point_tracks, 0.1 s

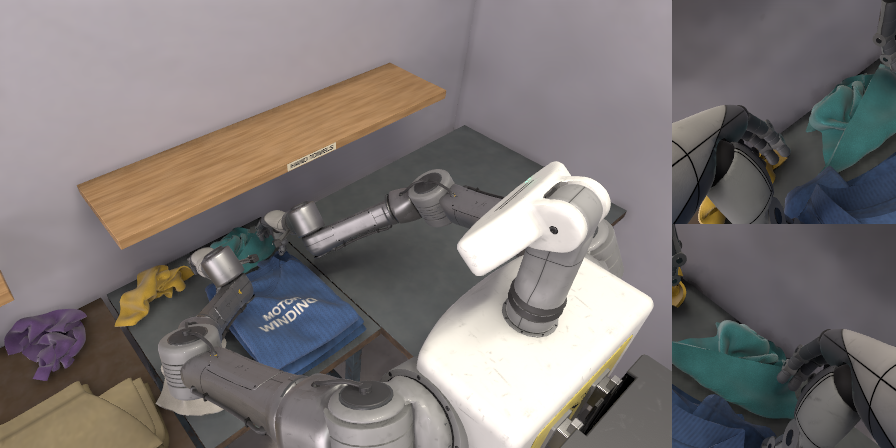R -185 58 1510, -12 64 76, -67 -61 42, 60, tips 12 13 134, 25 89 135, 7 89 135, -11 89 132. L -334 146 1410, -10 63 77, 59 66 -47, 71, tips 11 -6 134, 25 -93 135, 7 -93 135, -11 -93 131. Base. Camera 1139, 0 -74 -67
0: (272.2, 215.8, 1.419)
1: (279.8, 251.6, 1.493)
2: (262.8, 234.2, 1.526)
3: (0.012, 0.013, 0.134)
4: (0.025, 0.089, 0.135)
5: (0.007, 0.089, 0.135)
6: (-0.011, 0.089, 0.132)
10: (208.1, 250.7, 1.318)
11: (220.0, 288.9, 1.388)
12: (204.0, 265.3, 1.431)
13: (0.011, -0.006, 0.134)
14: (0.025, -0.093, 0.135)
15: (0.007, -0.093, 0.135)
16: (-0.011, -0.093, 0.131)
base: (0.000, 0.000, 0.000)

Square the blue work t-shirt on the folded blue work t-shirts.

0: (271.9, 211.9, 1.407)
1: (279.5, 248.2, 1.481)
2: (262.4, 230.8, 1.514)
3: (0.012, 0.012, 0.134)
10: (207.2, 246.8, 1.306)
11: (219.4, 285.8, 1.376)
12: (203.1, 261.6, 1.419)
13: (0.011, -0.007, 0.134)
14: (0.025, -0.094, 0.135)
15: (0.007, -0.095, 0.135)
16: (-0.011, -0.095, 0.131)
